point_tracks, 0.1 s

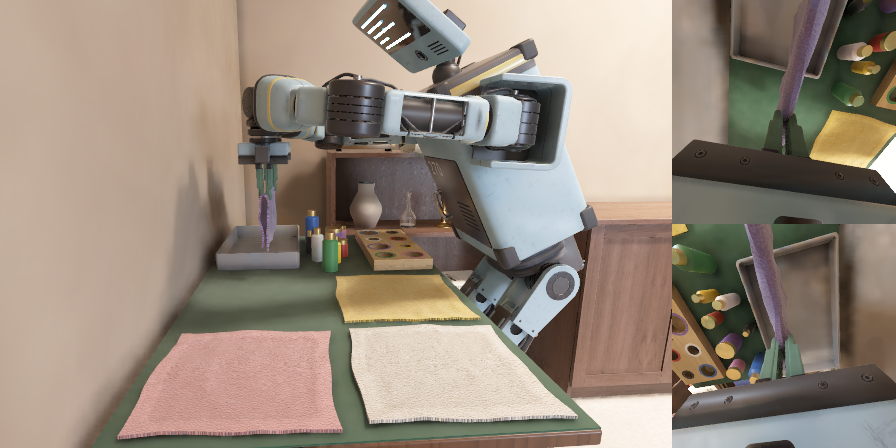R -179 -103 1167, 0 98 21, -100 2 -8, 6. L -167 -68 996, 0 98 21, 100 -2 8, 6. Base. Camera 338, 0 -98 -21
0: (268.9, 141.2, 1.142)
1: (275.0, 185.5, 1.168)
2: (265.5, 185.6, 1.166)
10: (262.3, 142.1, 0.971)
11: (269.8, 194.0, 0.997)
12: (258.6, 194.1, 0.995)
base: (0.000, 0.000, 0.000)

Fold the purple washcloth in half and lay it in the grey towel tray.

0: (268.9, 141.2, 1.141)
1: (275.2, 185.5, 1.167)
2: (265.2, 185.6, 1.164)
10: (262.3, 142.2, 0.970)
11: (270.0, 194.1, 0.996)
12: (258.3, 194.2, 0.994)
base: (0.000, -0.010, 0.000)
